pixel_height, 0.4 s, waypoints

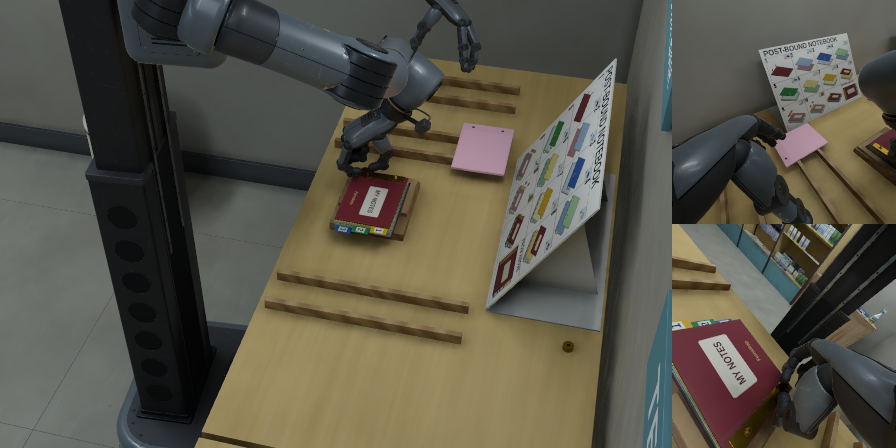R 30 1243 1517, 1 100 -1, -100 1 -7, 4, tips 17 31 107, 25 59 108, 6 44 72, -13 40 64. L 186 1129 1736, -25 88 -41, -90 -5 43, 96, tips 17 12 122, 29 -105 124, 6 -107 125, -18 -107 121. Base. Camera 1288, -1 67 74, 100 2 0

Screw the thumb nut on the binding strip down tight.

R364171044501560499496t501510496i499491495m500500495r500500496 L439056158500500500500t500501500i500500500m500499500r500501500 B500500500
